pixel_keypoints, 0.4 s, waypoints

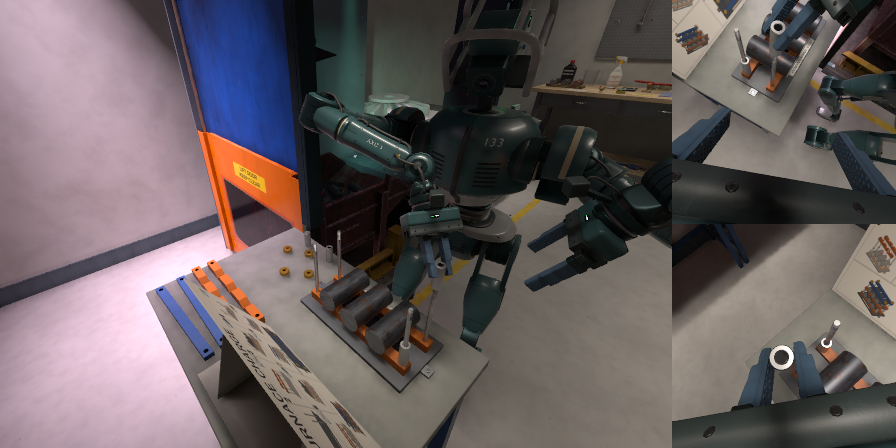R 206 93 604, 15 98 -14, -98 12 -16, 22. L 352 68 534, -46 57 68, 50 -46 73, 110. Base. Camera 1369, -2 -85 -52

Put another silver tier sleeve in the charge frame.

R584545592598625592589627598 L770498500
